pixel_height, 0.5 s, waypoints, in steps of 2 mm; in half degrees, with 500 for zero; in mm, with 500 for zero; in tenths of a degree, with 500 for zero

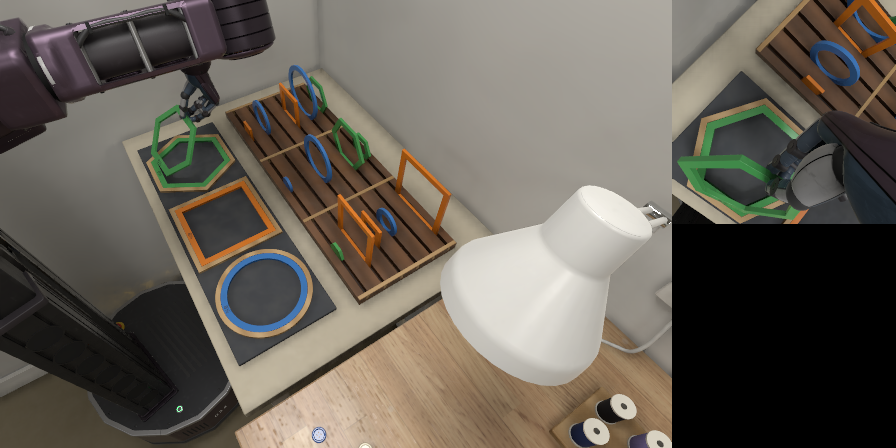R -326 568 696, -60 71 -37, 60 71 37, 2, tips 12 30 104, 20 43 106, 5 46 105, -8 36 47, -18 35 43. Base. Camera 1567, -1 82 58, 100 1 0

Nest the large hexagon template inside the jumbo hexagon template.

R193122488489511493498t503514495i499497498m500496498r500499501l500500500 B500500500
